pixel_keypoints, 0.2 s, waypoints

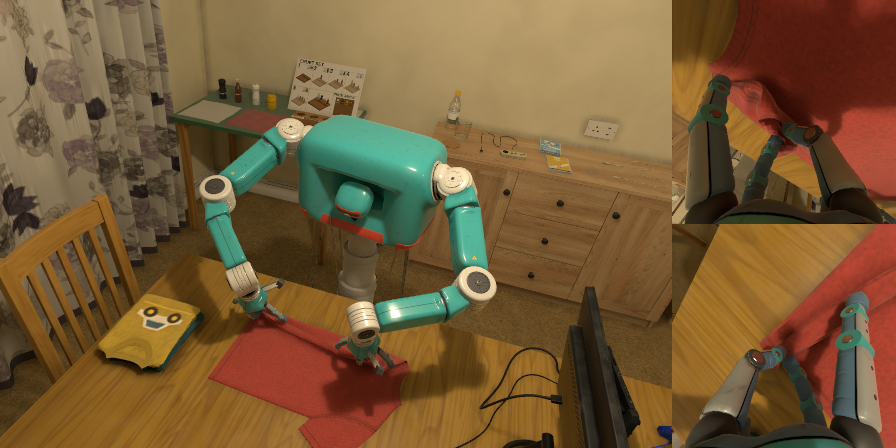R -229 258 1396, 7 55 83, -37 79 -49, 0, tips 0 -6 124, 83 0 119, 0 7 123, -83 0 119. L 76 352 1249, 7 60 80, -37 76 -54, 1, tips 0 5 124, 75 0 122, 0 -8 124, -76 0 122. Base. Camera 1056, 7 -82 -56

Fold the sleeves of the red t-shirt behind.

R414601500425623500422631500t500528478i503500498m500466468r497500498 L526667501527698502528692498t500473478i500500500m500538465r500500500 B500500500
